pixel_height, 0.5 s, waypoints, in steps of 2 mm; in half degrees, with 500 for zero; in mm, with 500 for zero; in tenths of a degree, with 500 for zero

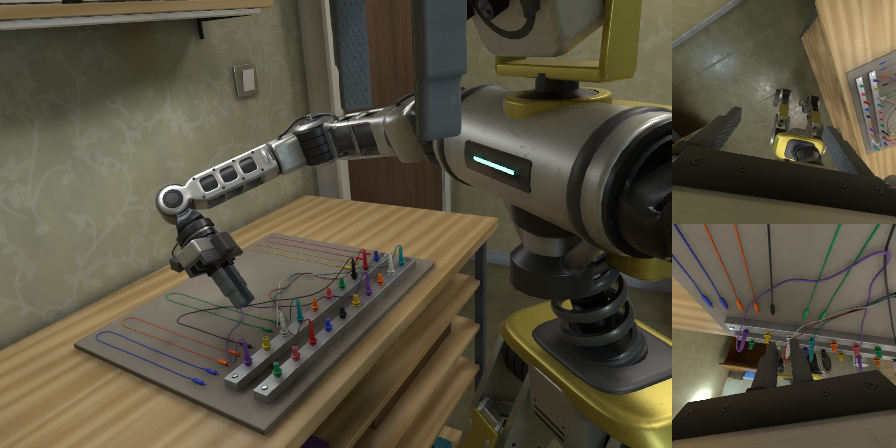R -203 424 789, 53 73 -43, 34 27 90, 17. L 27 44 308, 0 100 0, -29 0 96, 110. Base. Camera 1312, -3 36 93, 100 10 0

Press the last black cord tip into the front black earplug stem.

R230321429527525483500 L389100634 B501500500
